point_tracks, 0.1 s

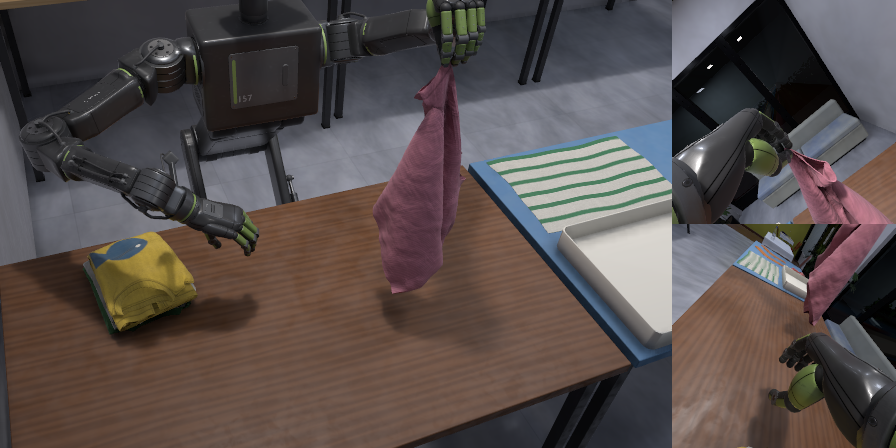R -211 35 1397, 8 62 78, 99 -12 0, 45, tips 15 17 125, 21 76 126, 4 77 125, -13 77 121, -27 79 109. L 179 -269 1119, 5 97 24, -20 -22 95, 0, tips 15 -43 122, 21 -56 125, 4 -55 124, -12 -52 121, -28 -54 110. Base. Camera 1138, 6 -73 -68
0: (218.7, 202.1, 1.304)
1: (215.1, 242.2, 1.397)
2: (246.9, 238.3, 1.397)
3: (0.015, 0.017, 0.125)
4: (0.021, 0.076, 0.126)
5: (0.004, 0.077, 0.125)
6: (-0.013, 0.077, 0.121)
7: (-0.027, 0.079, 0.109)
10: (444.3, -20.6, 1.090)
11: (443.4, 57.4, 1.128)
12: (447.7, 57.3, 1.109)
13: (0.015, -0.043, 0.122)
14: (0.021, -0.056, 0.125)
15: (0.004, -0.055, 0.124)
16: (-0.012, -0.052, 0.121)
17: (-0.028, -0.054, 0.110)
base: (0.000, 0.000, 0.000)

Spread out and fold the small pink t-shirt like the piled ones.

0: (217.8, 202.2, 1.299)
1: (217.3, 239.6, 1.399)
2: (248.6, 238.0, 1.391)
3: (0.015, 0.016, 0.125)
5: (0.004, 0.076, 0.125)
7: (-0.027, 0.080, 0.109)
10: (443.8, -20.9, 1.088)
11: (443.4, 57.3, 1.126)
12: (447.9, 57.2, 1.107)
13: (0.016, -0.047, 0.120)
14: (0.021, -0.052, 0.123)
15: (0.004, -0.054, 0.124)
16: (-0.012, -0.053, 0.121)
